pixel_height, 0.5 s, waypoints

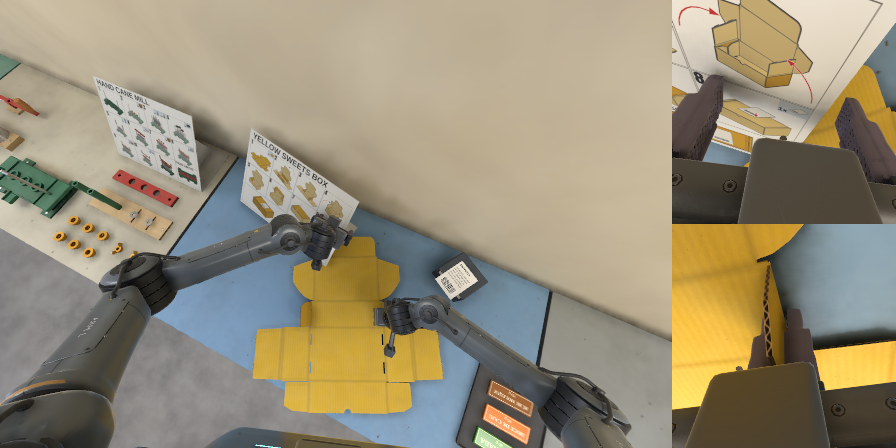R 153 919 33, -7 100 4, 100 7 -3, 7. L -4 773 292, 18 85 50, 87 10 -48, 94. Base. Camera 945, 0 93 36, 100 0 0

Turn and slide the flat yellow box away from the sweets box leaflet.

R381317024500502501493 L336223174495501502499 B500500500
